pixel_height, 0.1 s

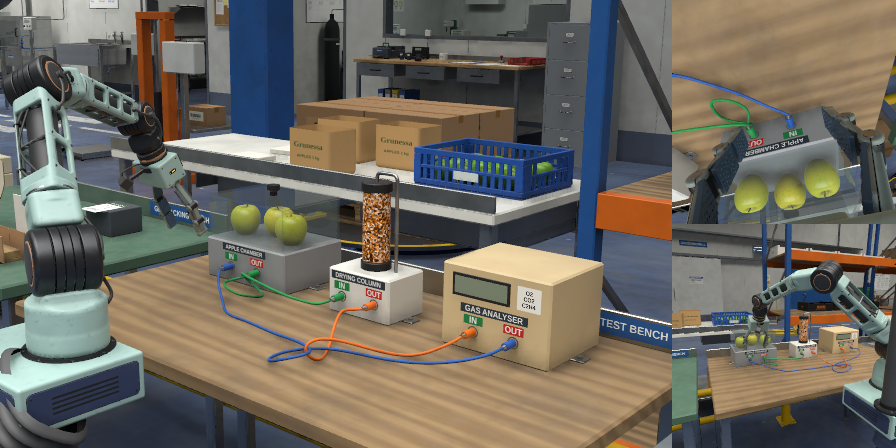R -344 484 2094, 30 90 33, -74 -1 68, 95. Base. Camera 651, 0 22 97, 100 0 0

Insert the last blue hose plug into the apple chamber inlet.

R173217187499500500533
